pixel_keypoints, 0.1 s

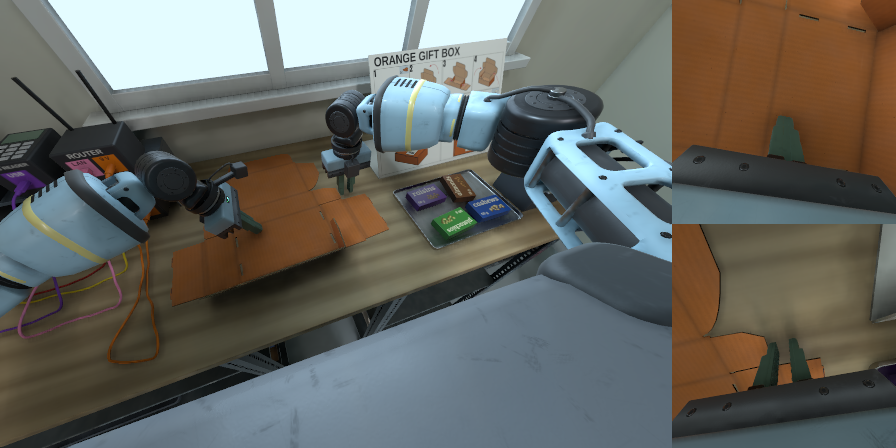R 27 -98 622, 2 60 80, 93 -31 21, 16. L -191 9 534, 41 42 81, 34 75 -56, 0. Base. Head -18 53. Camera 449, 0 -60 -80

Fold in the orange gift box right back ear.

R505393498499450497512444500 L379471515421515508420501515 B500500500 E500500
